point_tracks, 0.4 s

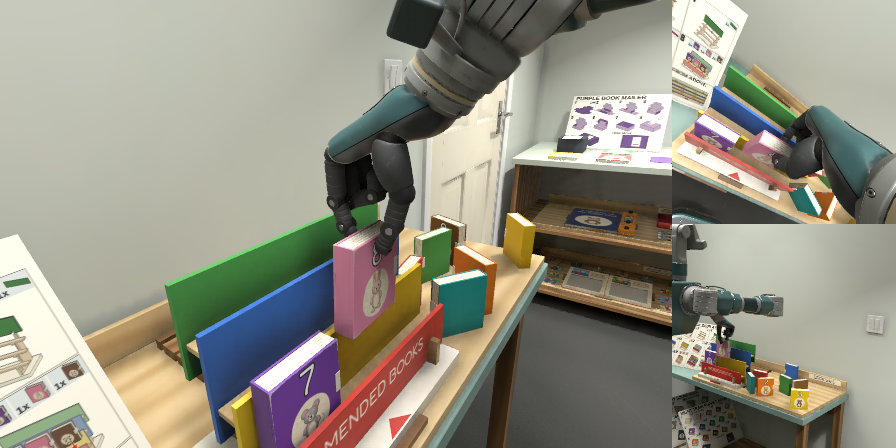R 29 12 357, 3 94 35, -79 -20 59, 9, tips 16 29 124, 16 61 125, 7 45 63, -10 42 56, -22 42 51. Base. Camera 373, -5 -94 -34
0: (366.1, 101.7, 0.315)
1: (379.1, 238.7, 0.348)
2: (353.4, 232.1, 0.365)
3: (0.016, 0.029, 0.124)
4: (0.016, 0.061, 0.125)
5: (0.007, 0.045, 0.063)
6: (-0.010, 0.042, 0.056)
7: (-0.022, 0.042, 0.051)
base: (0.000, 0.000, 0.000)

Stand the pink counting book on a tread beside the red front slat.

0: (368.8, 156.6, 0.324)
1: (375.8, 283.3, 0.361)
2: (359.4, 276.6, 0.373)
3: (0.017, 0.041, 0.121)
4: (0.017, 0.051, 0.122)
5: (0.006, 0.045, 0.063)
6: (-0.011, 0.043, 0.056)
7: (-0.021, 0.041, 0.051)
